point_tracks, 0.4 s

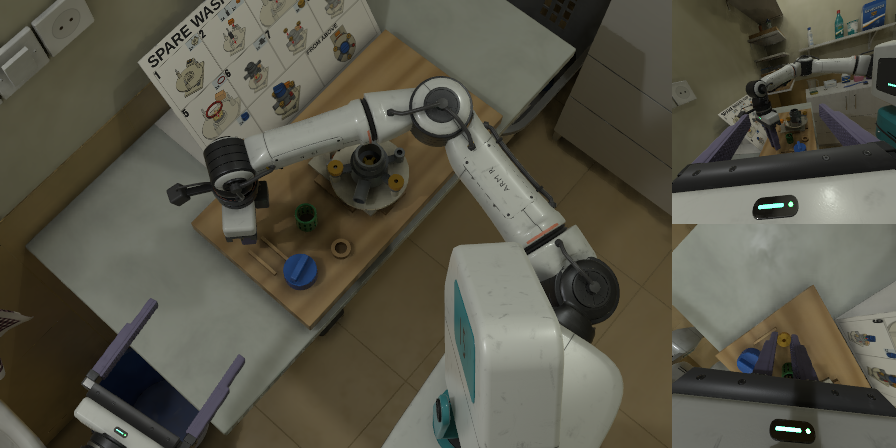R -146 8 1500, 1 36 93, -8 -93 36, 24. L -189 149 1195, 52 -77 36, 85 52 -12, 128. Camera 1493, -2 -36 -93
0: (239.1, 200.6, 1.387)
1: (247.7, 240.5, 1.492)
2: (246.4, 215.8, 1.507)
10: (137.4, 413.1, 1.152)
11: (238.8, 366.0, 1.186)
12: (146.0, 306.2, 1.204)

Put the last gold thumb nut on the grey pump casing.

0: (273.0, 161.4, 1.360)
1: (283.5, 196.5, 1.469)
2: (275.1, 188.5, 1.474)
10: (137.5, 412.6, 1.152)
11: (239.0, 365.8, 1.186)
12: (146.3, 305.8, 1.204)
